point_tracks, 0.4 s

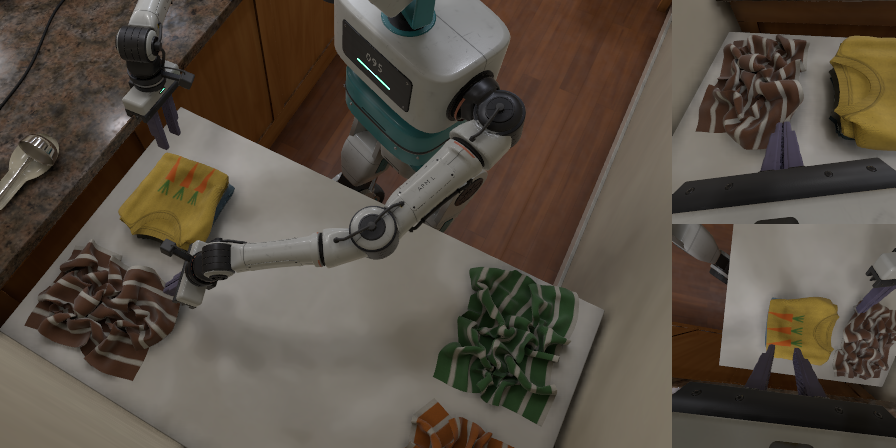R -366 -191 1328, -2 53 85, -43 76 -48, 34. L -367 144 1354, -56 29 78, 17 -88 45, 2. Base. Camera 2121, 0 -44 -90
0: (154.7, 96.6, 1.227)
1: (174.5, 127.0, 1.341)
2: (160.6, 144.0, 1.315)
10: (190.3, 275.6, 1.261)
11: (171.6, 283.0, 1.359)
12: (168.7, 292.1, 1.349)
base: (0.000, 0.000, 0.000)

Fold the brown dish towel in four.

0: (154.6, 96.8, 1.227)
1: (174.4, 127.1, 1.342)
2: (160.6, 144.1, 1.316)
10: (203.0, 274.4, 1.236)
11: (185.9, 284.9, 1.336)
12: (182.8, 293.1, 1.326)
